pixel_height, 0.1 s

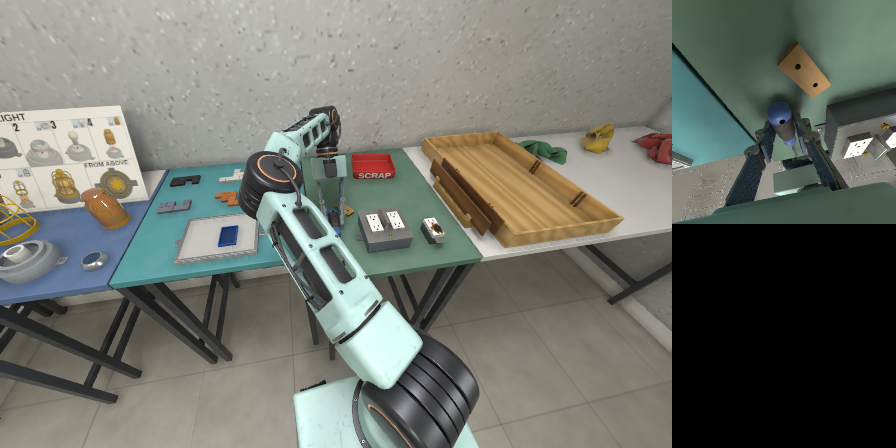R -7 519 534, 9 87 -49, 98 0 18, 32. Base. Camera 549, 0 71 70, 100 0 0

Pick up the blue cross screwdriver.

R333210060507500499469
